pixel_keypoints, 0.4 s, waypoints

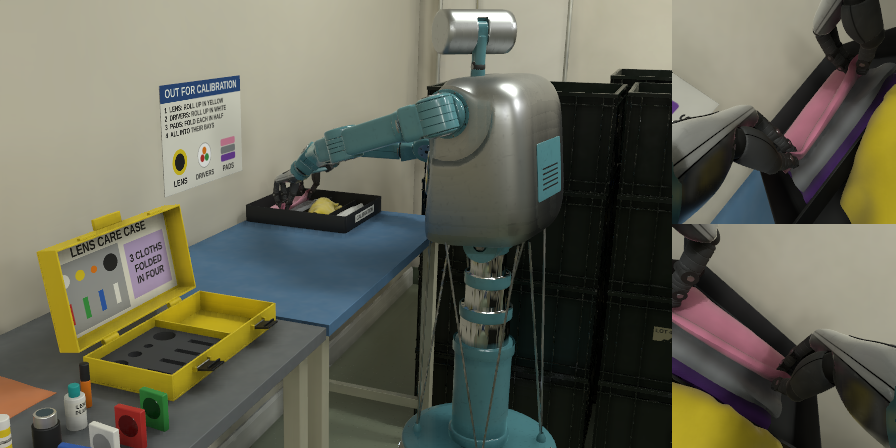R -98 -101 2640, -14 93 33, -87 -28 41, 1, tips 14 39 124, 19 55 124, 5 55 125. L -165 -60 2487, -13 93 35, 77 32 -55, 0, tips 15 -37 126, 22 -50 126, 5 -50 126. Base. Camera 1462, 1 -97 -26

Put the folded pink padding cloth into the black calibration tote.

R476404500473456500470455499t502514495i501492497m500497498 L453418500451473500447471500t501479492i498510495m499504497 B500500500
